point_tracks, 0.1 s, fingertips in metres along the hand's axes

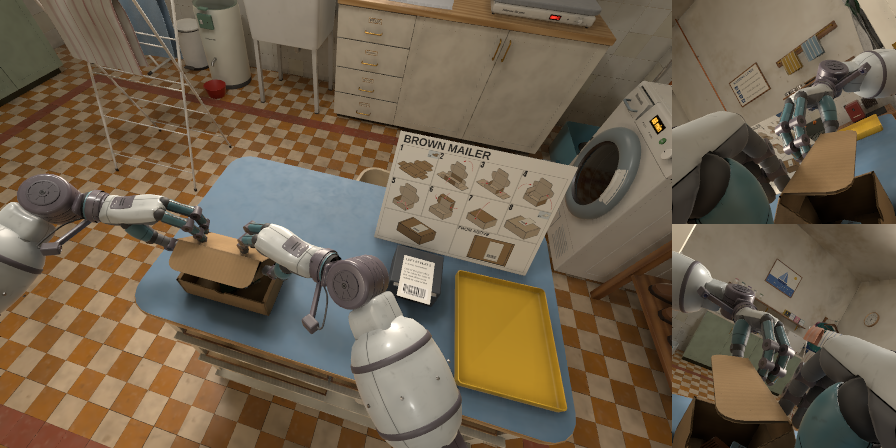R -167 73 666, -55 25 79, -60 -78 -17, 43, tips 22 25 153, 30 91 154, 6 88 154. L -323 34 686, 56 52 65, -82 43 37, 45, tips 23 -25 154, 30 -90 154, 6 -89 154. Base. Camera 730, 5 -61 -79
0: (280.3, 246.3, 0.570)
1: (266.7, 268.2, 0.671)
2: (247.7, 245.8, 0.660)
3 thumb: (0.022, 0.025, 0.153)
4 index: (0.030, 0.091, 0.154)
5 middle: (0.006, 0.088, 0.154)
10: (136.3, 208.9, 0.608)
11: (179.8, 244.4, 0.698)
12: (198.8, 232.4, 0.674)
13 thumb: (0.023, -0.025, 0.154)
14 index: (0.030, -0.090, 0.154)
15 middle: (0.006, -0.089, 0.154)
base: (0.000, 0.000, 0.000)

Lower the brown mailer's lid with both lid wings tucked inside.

0: (283.4, 253.7, 0.586)
1: (262.8, 272.2, 0.679)
2: (249.1, 258.6, 0.668)
3 thumb: (0.022, 0.037, 0.151)
4 index: (0.030, 0.083, 0.154)
5 middle: (0.006, 0.086, 0.153)
10: (138.7, 216.0, 0.624)
11: (181.3, 251.9, 0.708)
12: (198.0, 242.7, 0.680)
13 thumb: (0.024, -0.028, 0.153)
14 index: (0.030, -0.089, 0.154)
15 middle: (0.006, -0.090, 0.154)
